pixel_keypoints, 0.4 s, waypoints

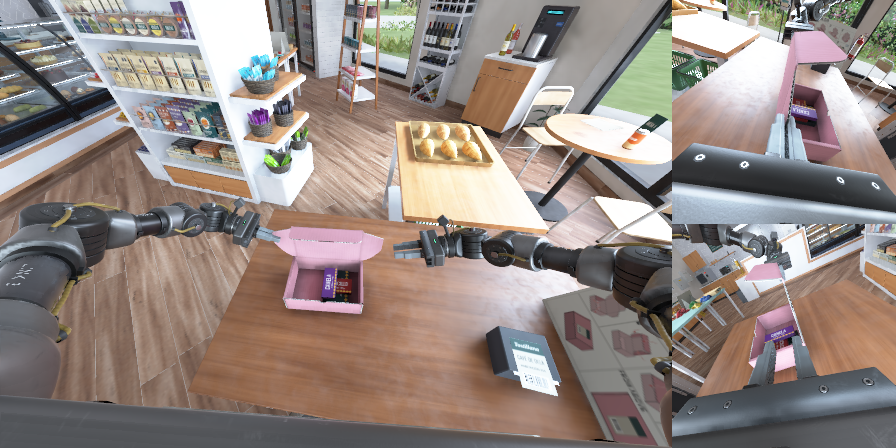R 189 83 685, -96 14 24, 11 -60 79, 24. L -191 44 728, 93 31 18, -10 70 -71, 2. Base. Camera 734, 0 -68 -73

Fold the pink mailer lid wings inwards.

R598523516558540528556524522 L404502501440521505441517496 B500500500
